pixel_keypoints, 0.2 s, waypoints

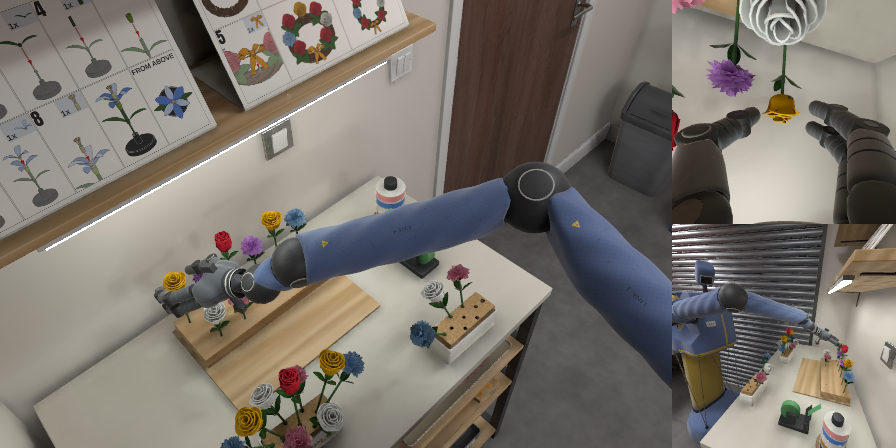R -342 129 1235, -77 6 64, -47 62 -63, 62, tips 0 -43 177, 15 42 178, -15 42 178. Base. Camera 1156, -6 -69 -72

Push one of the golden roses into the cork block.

R374587508351569505330603510t500504500i500495500m500496500 B500500500
